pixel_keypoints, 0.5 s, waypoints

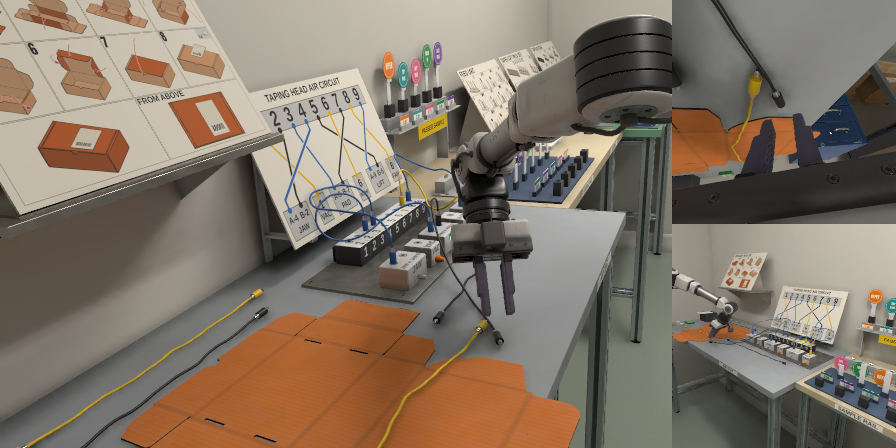R 230 117 906, 3 94 -34, 99 -7 -9, 22. Base. Camera 458, -9 -95 -30

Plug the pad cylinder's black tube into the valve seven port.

R646543525644657511673654513 B500500500
